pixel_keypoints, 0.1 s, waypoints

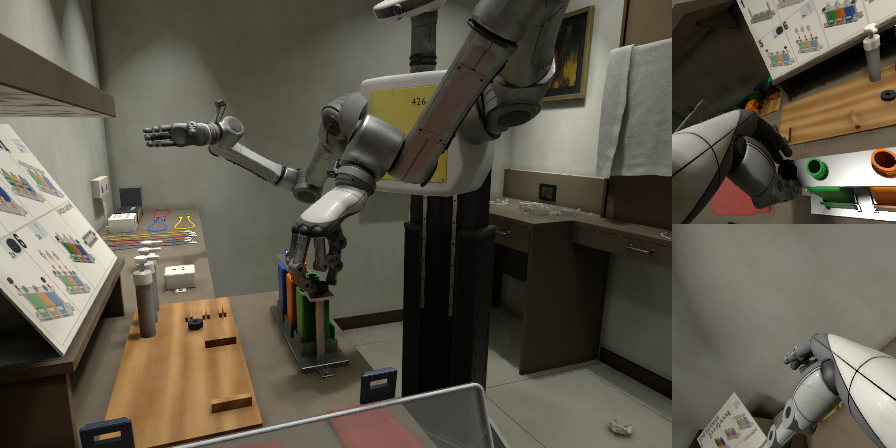R -446 -249 1188, -1 23 -97, -100 9 3, 104, tips 9 -10 133, 25 112 135, 7 113 135, -11 113 131. L -26 86 681, 1 98 19, 71 -14 69, 32, tips 15 -26 134, 26 -75 135, 7 -74 135, -11 -43 71. Base. Camera 361, -1 -98 -20

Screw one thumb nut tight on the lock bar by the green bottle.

R350359500357358500313364500 L481467499493576497471586503t501499500i500501500m500501500r500500500 B501500500
